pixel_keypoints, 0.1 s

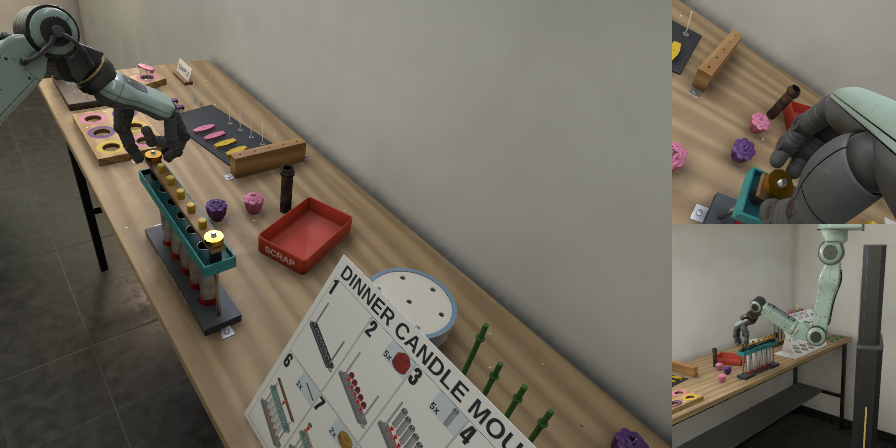R -345 -135 897, -11 79 61, 89 -19 41, 32, tips 19 30 149, 31 81 150, 8 82 149, -14 48 79. Base. Camera 689, 11 -78 -61

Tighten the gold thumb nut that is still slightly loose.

R309301500303398494332385508t500500500i500501500m501500501r500500499 B500500500
